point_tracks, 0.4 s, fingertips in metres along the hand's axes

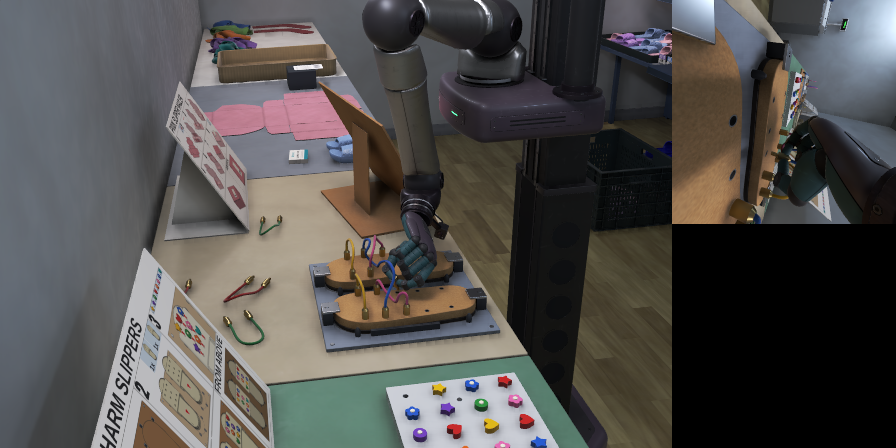R 100 109 1271, -67 72 -17, 54 31 -78, 0, tips 18 35 106, 19 55 107, 7 45 63, -10 43 56, -22 42 51. Base. Camera 689, -4 -91 -42
0: (434.5, 235.5, 1.292)
1: (387.5, 281.8, 1.279)
2: (394.2, 286.1, 1.264)
3 thumb: (0.018, 0.035, 0.106)
4 index: (0.019, 0.055, 0.107)
5 middle: (0.007, 0.045, 0.063)
6 ring: (-0.010, 0.043, 0.056)
7 little: (-0.022, 0.042, 0.051)
base: (0.000, 0.000, 0.000)

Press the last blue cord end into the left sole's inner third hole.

0: (435.5, 240.7, 1.301)
1: (387.0, 284.3, 1.284)
2: (393.6, 288.6, 1.268)
3 thumb: (0.020, 0.051, 0.097)
4 index: (0.022, 0.041, 0.097)
7 little: (-0.021, 0.042, 0.051)
